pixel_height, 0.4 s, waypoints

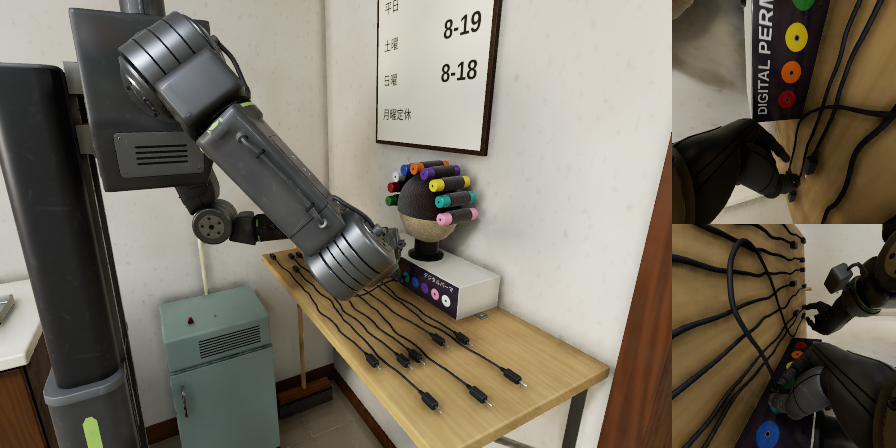R 146 405 861, 61 73 30, -45 0 89, 2, tips 14 29 104, 14 49 105, 5 38 53, -9 36 47, -18 35 43. L 28 401 1035, -32 73 60, -88 0 -47, 9, tips 12 -24 105, 13 -54 105, 5 -37 62, -8 -34 56, -18 -33 50. Base. Camera 444, -1 29 96, 100 2 0

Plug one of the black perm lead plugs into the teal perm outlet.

R400276037501500500498t504532484i506471483m500499501r500500500l500500500 L347250043500500500501t500500500i500500500m500500500r500500499l500500500 B500500500
